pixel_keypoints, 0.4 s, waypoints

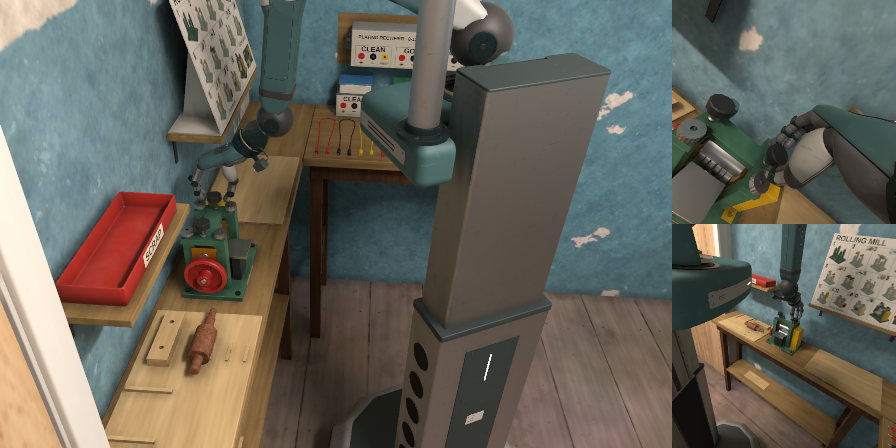R -270 -65 1288, -16 78 61, -98 -18 -3, 39, tips 15 20 124, 24 74 125, 7 74 125. Base. Camera 890, 2 -81 -58

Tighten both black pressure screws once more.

R384404481393456507363456490t500500500i500500500m500500500 B500500500
